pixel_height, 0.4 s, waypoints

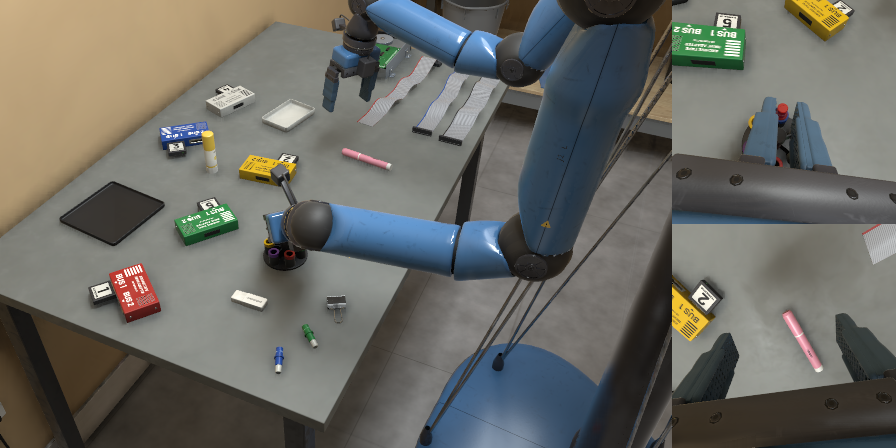R 29 739 1306, -16 99 2, 77 11 63, 94. L -92 792 956, -29 59 75, 93 0 36, 17. Base. Camera 873, 0 64 77, 100 -1 0

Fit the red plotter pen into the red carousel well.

R346098134 L279222058500500500500 B500500500
